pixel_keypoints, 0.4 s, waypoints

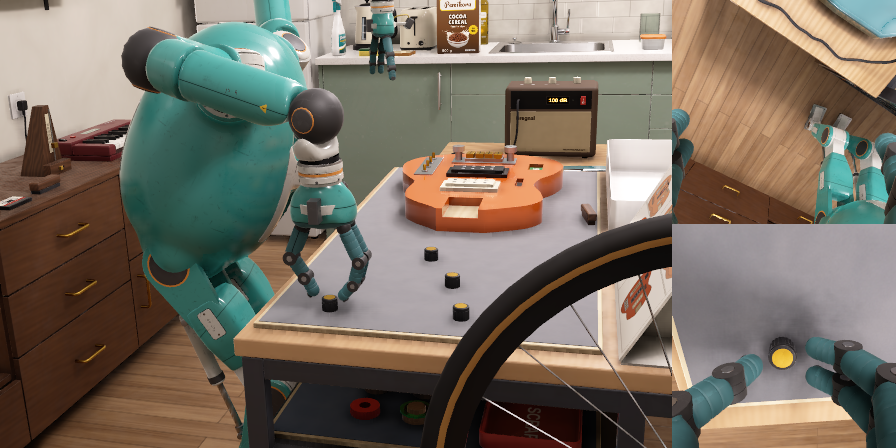R -9 85 1173, 7 96 28, 96 1 -29, 30, tips 0 -24 145, 12 23 146, -12 23 146. L 124 -393 2209, 5 96 29, 22 27 -94, 126, tips 0 75 145, 12 -74 147, -12 -74 147. Base. Camera 1324, -4 -96 -29

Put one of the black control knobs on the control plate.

R487479504477603504509605505t500503501i500498501m500497501 L545200500555276500539267500 B500500500
